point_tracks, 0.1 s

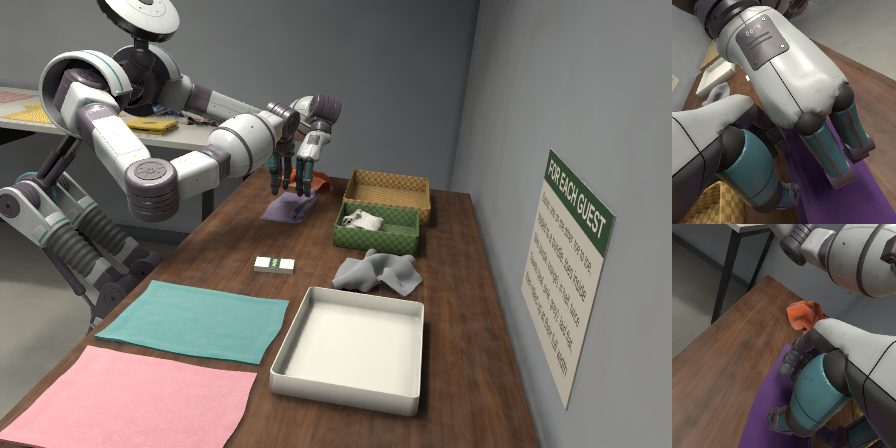R -175 -116 1903, -9 94 32, 14 -31 94, 50, tips 21 23 153, 30 94 154, 6 93 154. L -93 -111 1902, -9 94 34, 15 -32 93, 50, tips 21 -23 153, 29 -93 155, 6 -93 154. Base. Camera 1402, 9 -94 -33
0: (279.5, 145.6, 1.864)
1: (274.2, 187.6, 1.870)
2: (279.6, 181.8, 1.936)
3: (0.021, 0.023, 0.153)
4: (0.030, 0.094, 0.154)
5: (0.006, 0.093, 0.154)
10: (307.3, 147.4, 1.862)
11: (306.3, 183.1, 1.935)
12: (301.8, 189.4, 1.870)
13: (0.021, -0.023, 0.153)
14: (0.029, -0.093, 0.155)
15: (0.006, -0.093, 0.154)
base: (0.000, 0.000, 0.000)

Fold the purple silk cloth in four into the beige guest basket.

0: (280.0, 145.9, 1.871)
1: (274.8, 187.6, 1.877)
2: (280.2, 181.8, 1.943)
4: (0.030, 0.093, 0.154)
5: (0.006, 0.093, 0.155)
10: (306.8, 148.4, 1.857)
11: (305.9, 184.2, 1.931)
12: (301.4, 190.4, 1.865)
